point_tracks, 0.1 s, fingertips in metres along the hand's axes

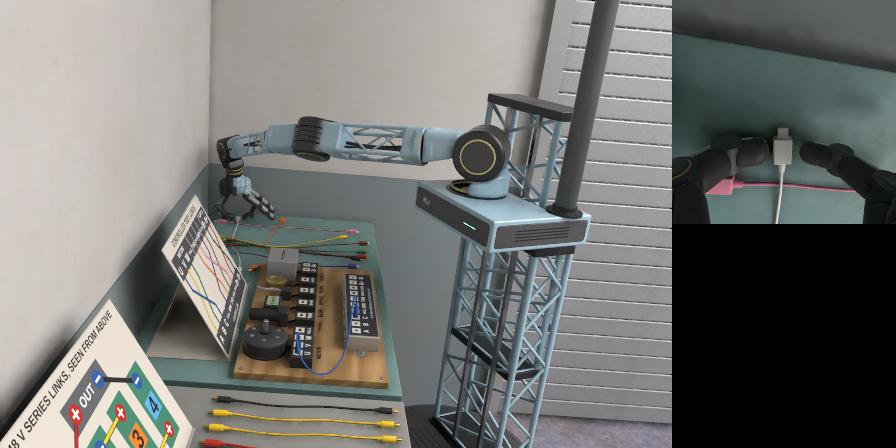R -360 -21 2396, 2 89 46, 100 -6 8, 28, tips 0 -27 158, 30 125 157, 0 25 160, -30 124 157. Base. Camera 1612, 8 -94 -32
0: (234.7, 187.8, 2.340)
1: (231.0, 217.8, 2.394)
2: (244.1, 217.0, 2.398)
3 thumb: (0.000, -0.027, 0.158)
4 index: (0.030, 0.125, 0.157)
5 middle: (0.000, 0.025, 0.160)
6 ring: (-0.030, 0.124, 0.157)
base: (0.000, 0.000, 0.000)

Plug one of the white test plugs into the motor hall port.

0: (234.7, 188.0, 2.341)
1: (231.1, 217.9, 2.395)
2: (244.3, 217.1, 2.398)
4 index: (0.030, 0.125, 0.156)
5 middle: (0.000, 0.024, 0.160)
